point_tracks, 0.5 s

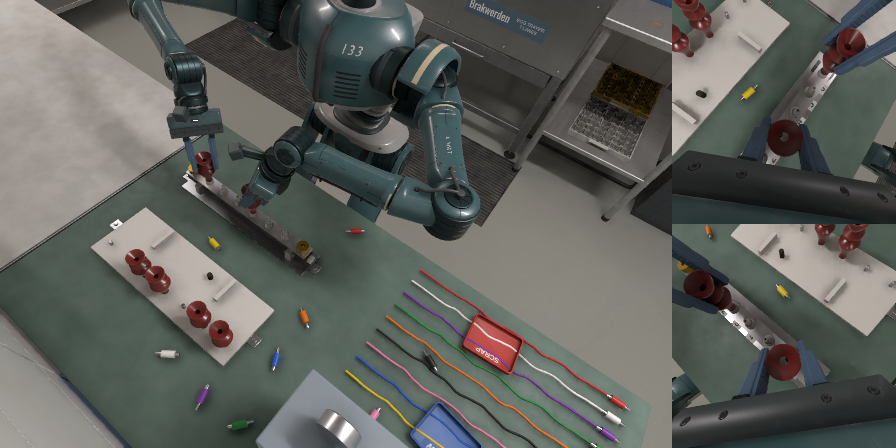R -302 -136 932, 7 89 44, -96 18 -22, 36. L -194 -64 895, -57 37 74, 22 -80 56, 35. Base. Camera 834, 9 -57 -82
0: (192.6, 111.2, 0.879)
1: (216.5, 162.4, 0.938)
2: (191.7, 165.9, 0.926)
10: (271.9, 168.9, 0.806)
11: (251.6, 185.0, 0.910)
12: (243.2, 203.8, 0.879)
base: (0.000, 0.000, 0.000)

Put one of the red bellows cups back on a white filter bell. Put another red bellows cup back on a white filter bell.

0: (192.5, 110.0, 0.877)
1: (219.6, 160.7, 0.939)
2: (188.5, 165.2, 0.924)
10: (272.4, 168.1, 0.805)
11: (253.1, 181.9, 0.913)
12: (242.4, 205.9, 0.874)
